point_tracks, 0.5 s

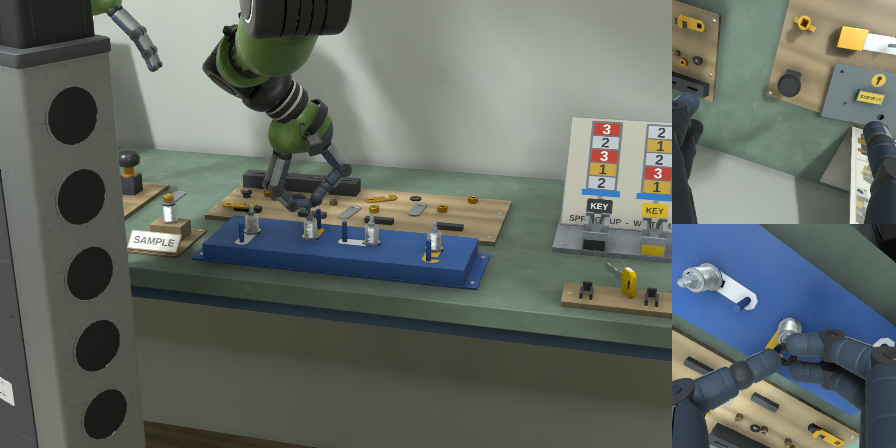R -36 -25 1436, 12 91 39, -92 24 -30, 4, tips 0 -11 129, 12 10 130, -12 11 130. L -363 -252 1630, 16 93 33, -98 11 15, 126, tips 0 75 145, 12 -74 147, -12 -74 147. Base. Camera 552, -1 -94 -35
0: (298.8, 124.5, 1.389)
1: (317.8, 203.1, 1.440)
2: (301.8, 207.2, 1.433)
3: (0.000, -0.011, 0.129)
4: (0.012, 0.010, 0.130)
5: (-0.012, 0.011, 0.130)
10: (90.8, -8.9, 1.590)
11: (65.9, 72.4, 1.641)
12: (152.1, 59.9, 1.619)
13: (0.000, 0.075, 0.145)
14: (0.012, -0.074, 0.147)
15: (-0.012, -0.074, 0.147)
base: (0.000, 0.000, 0.000)

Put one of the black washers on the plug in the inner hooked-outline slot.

0: (299.4, 130.8, 1.393)
1: (316.3, 209.8, 1.442)
2: (303.1, 212.9, 1.436)
3: (0.000, -0.006, 0.126)
4: (0.012, 0.007, 0.129)
5: (-0.012, 0.008, 0.128)
10: (90.9, -9.0, 1.589)
11: (65.9, 72.3, 1.641)
12: (152.2, 59.9, 1.618)
